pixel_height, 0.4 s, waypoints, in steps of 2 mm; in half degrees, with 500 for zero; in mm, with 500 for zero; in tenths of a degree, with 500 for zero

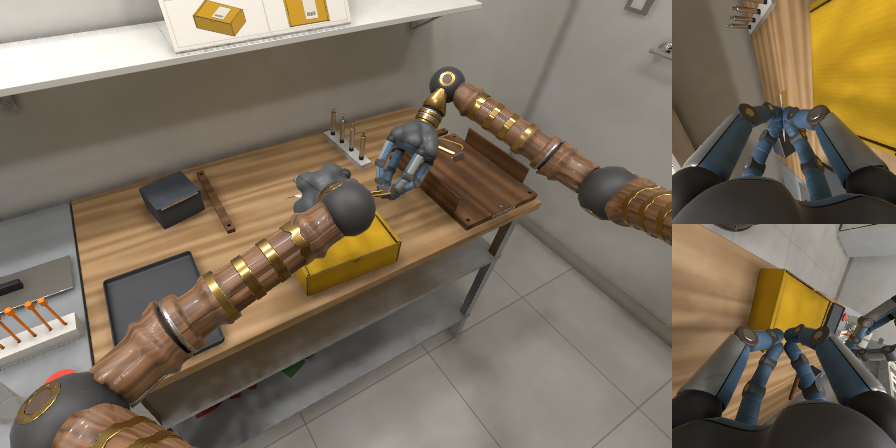R 146 617 719, -45 71 -54, -86 -50 7, 8, tips 0 -14 179, 14 0 179, 0 13 179, -14 0 179. L -24 558 631, -19 60 78, 78 57 -25, 2, tips 0 9 179, 11 -1 177, 0 -12 177, -11 -1 179. Base. Camera 1607, 2 72 70, 100 -3 0

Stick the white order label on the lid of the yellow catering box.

R382192495500502501501t500500500i500500500m500500500r500500500 L351210510513506502498t500491495i488501493m499511494r515501491 B500500500
